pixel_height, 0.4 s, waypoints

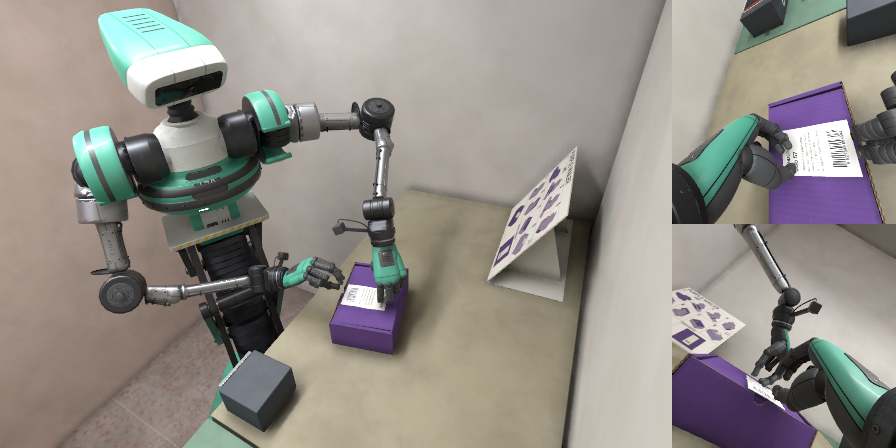R -65 680 759, 86 45 -25, 43 -89 -11, 14, tips 16 32 124, 23 61 125, 6 61 125, -10 40 66, -21 39 59. L 47 699 731, -2 97 23, -12 -23 97, 20, tips 15 -29 124, 24 -64 125, 6 -65 126, -10 -40 66, -22 -39 59. Base. Camera 792, -6 55 83, 99 10 0

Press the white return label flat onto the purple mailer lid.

R331290124500500500501t500500500i500500500m500500500r500500500l500500500 L373285108501500500504t500500501i501494501m501500500r500500500l500501500 B500500500
